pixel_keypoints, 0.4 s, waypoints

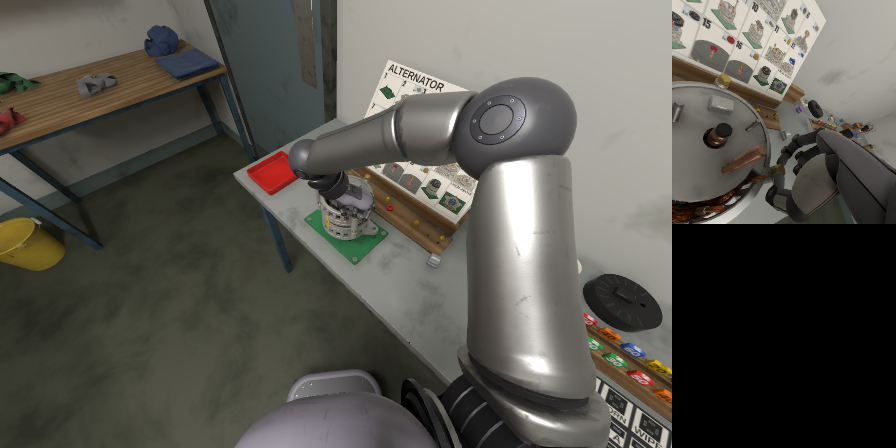R 49 -19 577, 0 58 82, 100 4 -3, 3, tips 13 26 90, 18 47 92, 5 36 55, -8 34 50. Base. Head -6 54. Camera 613, 0 -58 -81

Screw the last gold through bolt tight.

R523431500516492489524481512t501494500i496506500m500500501r500500501 B500500501
